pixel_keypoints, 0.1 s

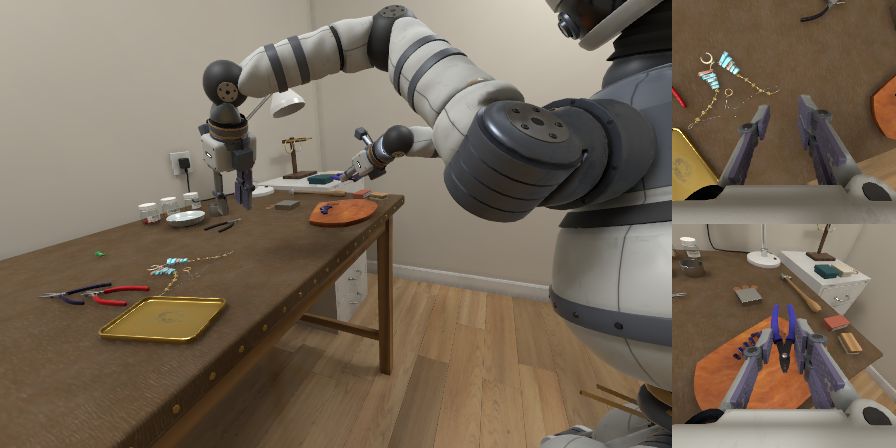R 40 -141 881, -43 19 89, 80 -38 46, 28. L -210 -45 623, -17 75 64, 65 -40 64, 36. Camera 260, -6 -95 -30

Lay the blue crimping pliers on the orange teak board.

R531413524511442531517439515 L392392506400468494380483479
